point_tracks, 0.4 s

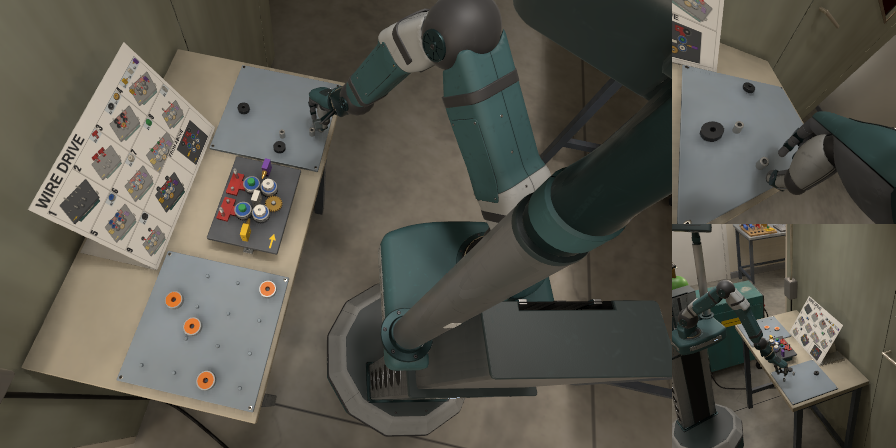R -47 -268 1095, -14 43 89, -45 -83 33, 14, tips 15 27 124, 15 68 125, 7 43 74. Base. Camera 1827, 5 -39 -92
0: (322.1, 88.1, 0.988)
1: (319.8, 125.7, 1.090)
2: (314.2, 116.1, 1.101)
3: (0.015, 0.027, 0.124)
4: (0.015, 0.068, 0.125)
5: (0.007, 0.043, 0.074)
base: (0.000, 0.000, 0.000)

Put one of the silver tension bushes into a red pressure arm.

0: (315.7, 95.7, 1.022)
1: (314.2, 131.6, 1.123)
2: (308.7, 122.2, 1.134)
4: (0.016, 0.068, 0.126)
5: (0.006, 0.043, 0.074)
